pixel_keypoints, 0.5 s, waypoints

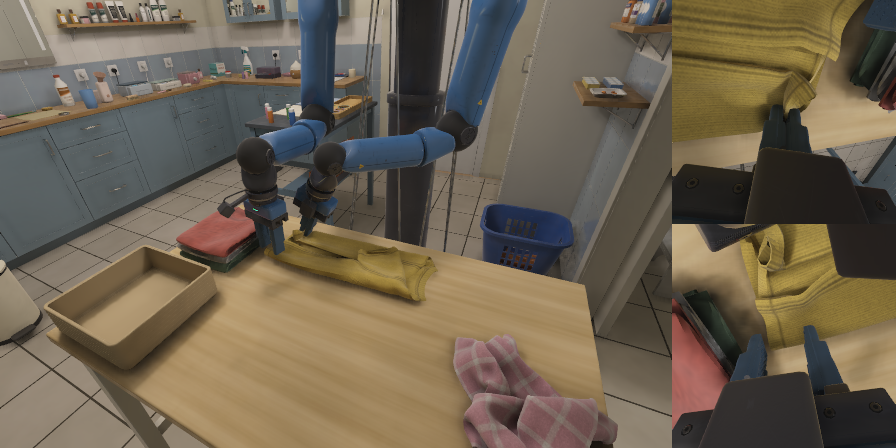R -155 50 784, 5 85 52, 78 30 -56, 40. L -79 13 861, -30 70 65, -84 -52 18, 5. Base. Camera 1284, -5 -85 -53

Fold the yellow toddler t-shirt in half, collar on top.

R429475521429533519446545520 L481455500465501501474511499 B500500500
